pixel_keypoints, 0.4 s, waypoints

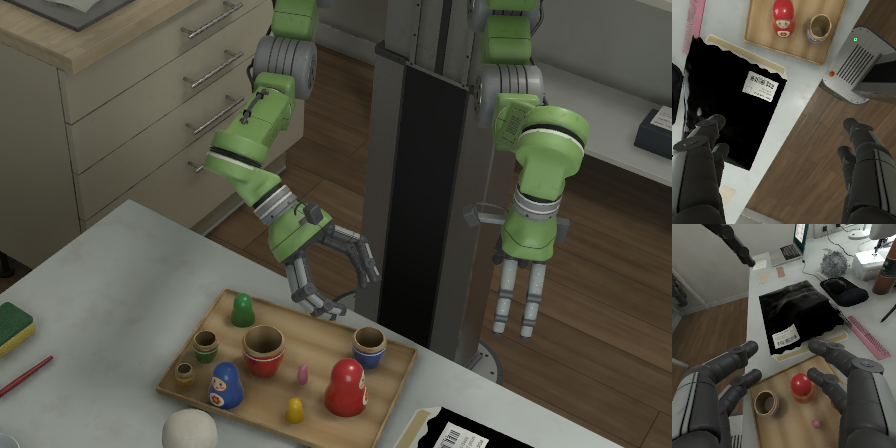R 20 99 1470, 64 76 4, -67 59 -45, 55, tips 18 -36 147, 18 35 146, -18 35 146, -18 -35 146. L 243 95 1433, -9 78 62, 12 -61 78, 126, tips 18 74 147, 18 -74 147, -18 -74 147, -18 74 147. Base. Camera 1247, 5 -76 -65

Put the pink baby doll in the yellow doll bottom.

R440511502498589525468637513i500500500m500500500r500500500 L691500500 B500500500
